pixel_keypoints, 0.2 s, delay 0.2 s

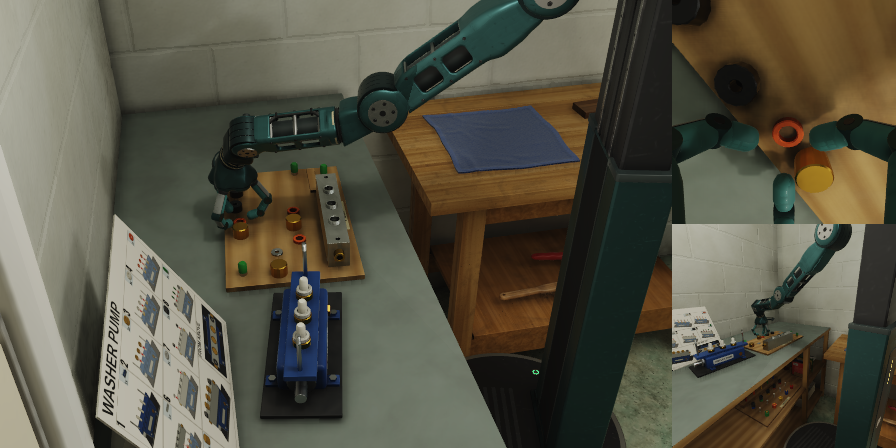R -212 -10 1598, -1 82 58, 58 48 -66, 44, tips 0 -30 136, 26 15 137, -26 15 136. Base. Camera 934, -2 -82 -57

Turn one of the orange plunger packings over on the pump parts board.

R397432508394494506408513509t500500500i500500500m500499500 B500500500
